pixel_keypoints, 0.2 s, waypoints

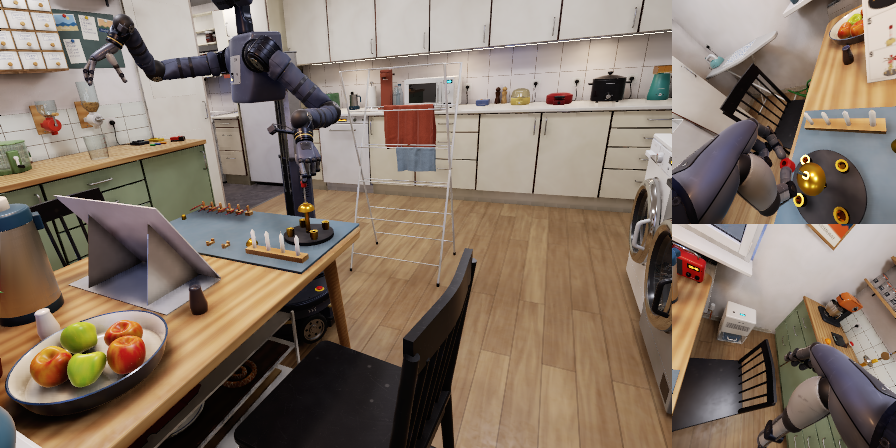R -874 -547 1495, 7 93 36, -84 25 -48, 96, tips 15 -12 123, 21 106 124, 4 106 125, -13 107 122, -28 104 102. L -104 -133 1280, 2 95 31, -22 -30 93, 5, tips 18 -32 107, 19 -59 108, 6 -45 63, -10 -42 56, -22 -41 51. Base. Camera 1270, -7 -93 -35

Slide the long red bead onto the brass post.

R263234500 L467393506468447502469448510t500496498i501505497m500500500r500500501l501500500 B500500500
